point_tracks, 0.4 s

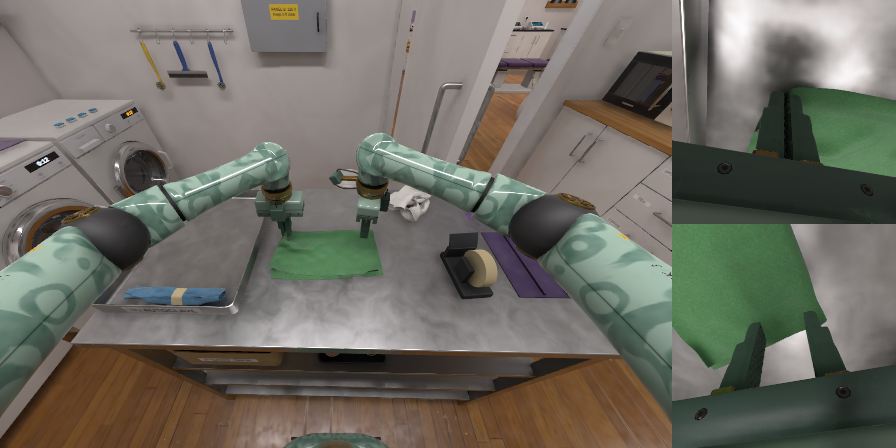R 76 9 589, -1 69 72, 18 -71 68, 35. L -137 20 620, 0 72 69, 100 0 0, 3. Base. Head 0 45. Camera 477, 0 -71 -71
0: (369.7, 190.2, 0.502)
1: (362.9, 234.3, 0.570)
2: (364.9, 219.1, 0.608)
10: (277.8, 195.0, 0.537)
11: (289.6, 230.0, 0.620)
12: (281.3, 230.1, 0.620)
base: (0.000, 0.000, 0.000)
head: (0.000, 0.786)

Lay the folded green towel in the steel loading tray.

0: (354.4, 197.9, 0.476)
1: (345.1, 242.0, 0.547)
2: (355.1, 225.2, 0.584)
10: (278.7, 194.3, 0.543)
11: (290.3, 230.4, 0.622)
12: (281.5, 230.4, 0.622)
head: (-0.001, 0.786)
